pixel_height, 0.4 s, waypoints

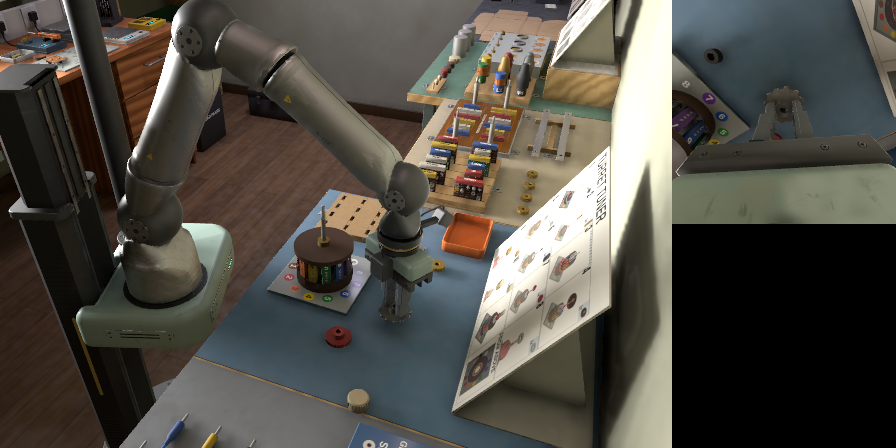R 94 651 710, 0 100 0, 59 0 -81, 21. Base. Camera 703, 0 57 82, 100 1 0

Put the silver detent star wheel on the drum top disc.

R351216177501482500494 B500500500
